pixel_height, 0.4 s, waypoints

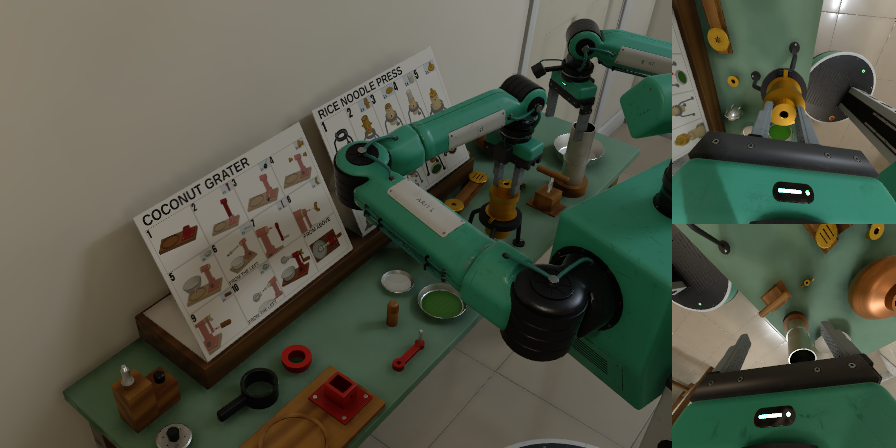R 531 889 1470, -1 100 0, -34 0 94, 104. L 361 907 1254, 0 100 1, 69 0 -73, 33. Base. Camera 1111, 0 63 78, 100 0 0

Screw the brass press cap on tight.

R563122223500500500500 L506183204500500500515 B500500500
